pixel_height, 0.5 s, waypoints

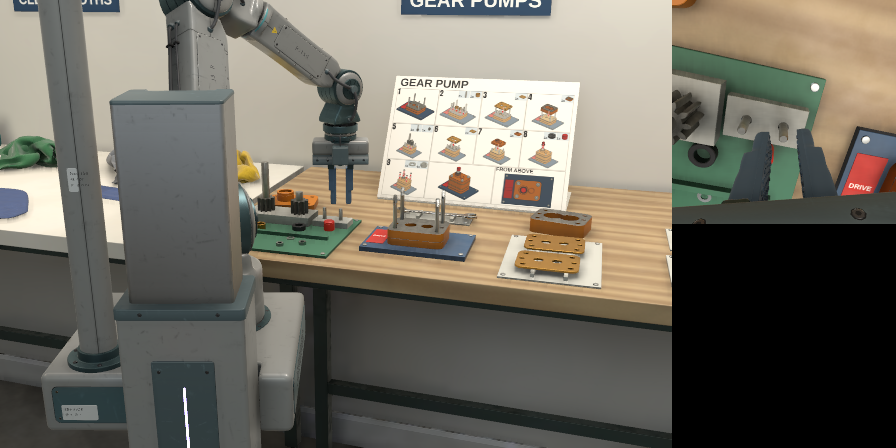R 7 433 1511, 0 100 0, 100 0 -2, 19. Camera 492, 0 31 95, 100 1 0

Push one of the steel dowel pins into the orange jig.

R340208035500500500500
